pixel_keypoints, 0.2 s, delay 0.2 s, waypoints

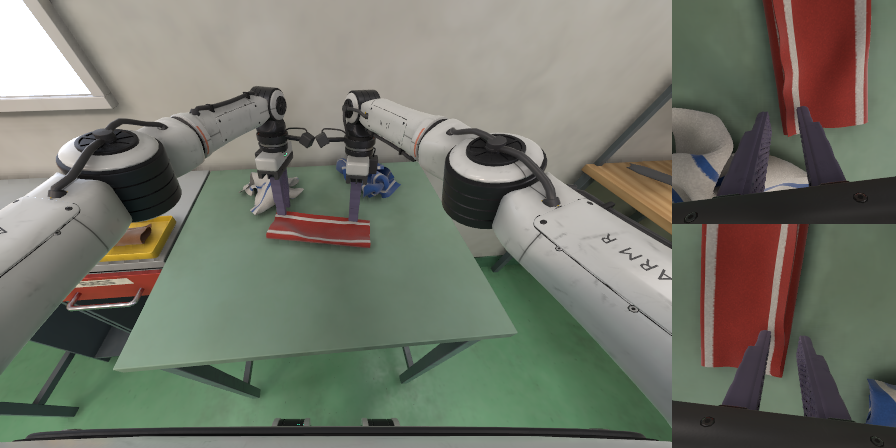R 48 -30 610, -2 80 60, 11 -60 80, 28. L -146 -48 627, -2 78 63, -11 62 -77, 28. Base. Head 0 48. Camera 1313, 0 -67 -74

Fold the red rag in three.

R525421444518488476519475460 L439414441445479470448469449 B500500500
